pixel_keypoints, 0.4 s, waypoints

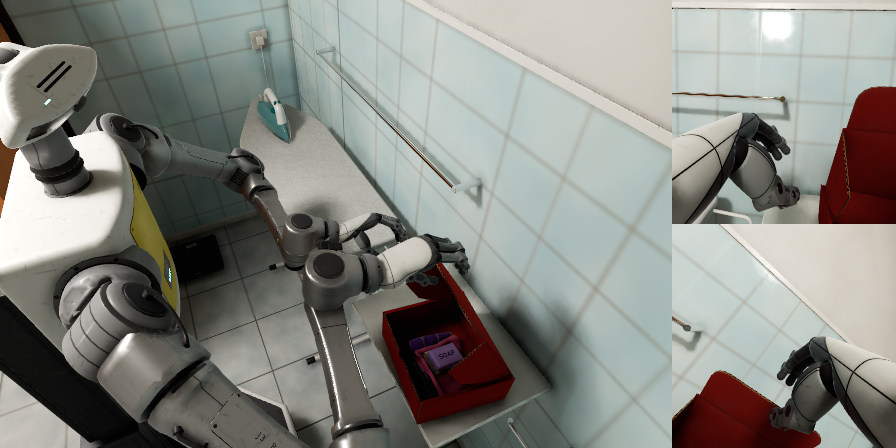R 197 83 784, 71 37 60, 66 -65 -38, 41, tips 14 22 134, 25 79 136, 7 79 135, -11 80 132. L 141 61 1024, 76 62 21, -60 79 -14, 47, tips 13 -19 134, 25 -82 136, 7 -82 135, -11 -83 131. Base. Camera 999, -6 -71 -70

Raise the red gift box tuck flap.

R565537506594583504617556506t500502500i500497500m500498500r500497500 L526480497551547505572514488t500502500i500498500m500498500r500497500 B500500500
